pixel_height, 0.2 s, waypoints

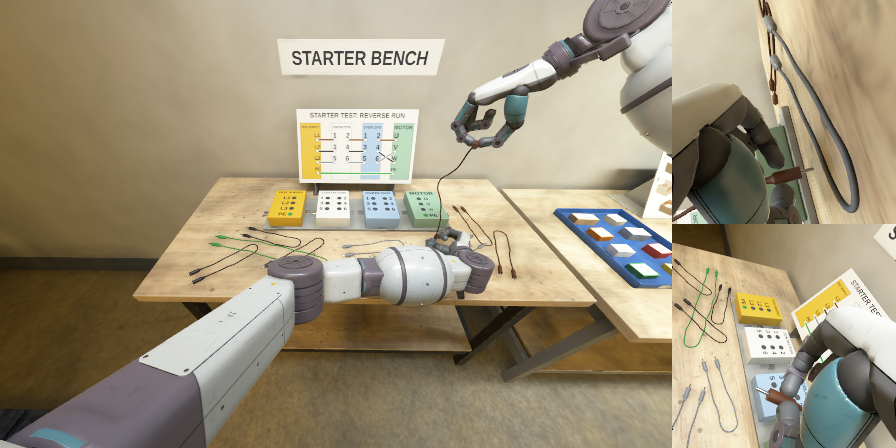R 318 221 499, -4 100 -6, -81 0 58, 0, tips 24 45 132, 28 70 135, 9 56 78. L 354 587 563, -45 42 79, -86 5 -51, 8, tips 24 -38 133, 26 -78 135, 8 -54 93. Base. Head 0 43. Camera 622, 0 68 73, 100 0 0

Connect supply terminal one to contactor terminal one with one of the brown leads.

R473145402501500499501t502508497i500492496m500500500 L432235036500501499501t500501500i500501500m500500501 B500500500 E501500
